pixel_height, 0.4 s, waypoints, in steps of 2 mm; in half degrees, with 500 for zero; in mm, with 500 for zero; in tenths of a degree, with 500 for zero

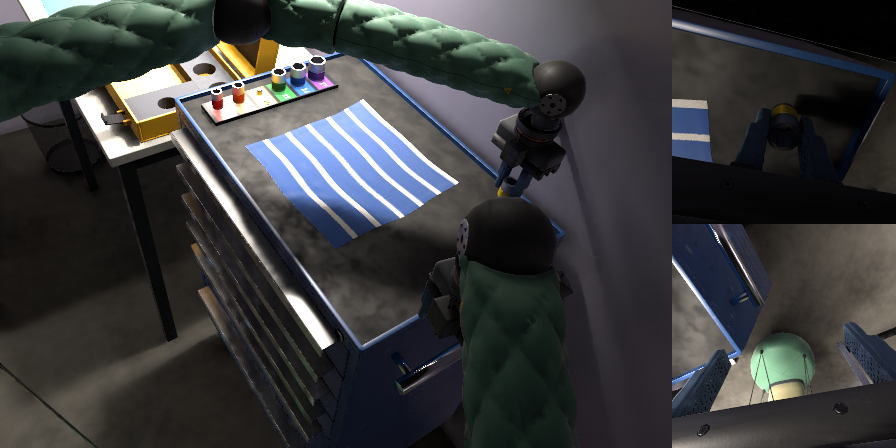R 193 590 325, 0 100 0, 35 0 -94, 110. L 372 667 700, 0 100 0, 55 0 -83, 27. Base. Camera 1688, 7 75 66, 100 -9 0

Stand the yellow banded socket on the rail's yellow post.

R448349549 L470153528500500500490 B500500500
